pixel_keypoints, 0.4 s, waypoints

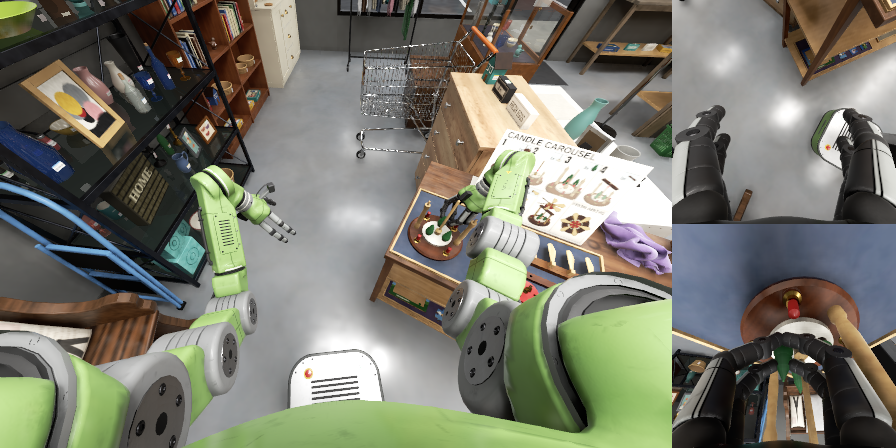R 406 -17 807, -34 58 74, 15 81 -56, 0, tips 18 -6 143, 18 4 142, -18 12 145, -18 -14 145. L -193 -12 750, 40 32 86, 56 66 -50, 126, tips 18 74 147, 18 -74 147, -18 -74 147, -18 74 147. Base. Camera 737, 0 -57 -82

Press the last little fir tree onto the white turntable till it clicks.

R637461507609487510612498503t500495502i500506503m500497499r500503499 L416473500451516500433473500 B500500500
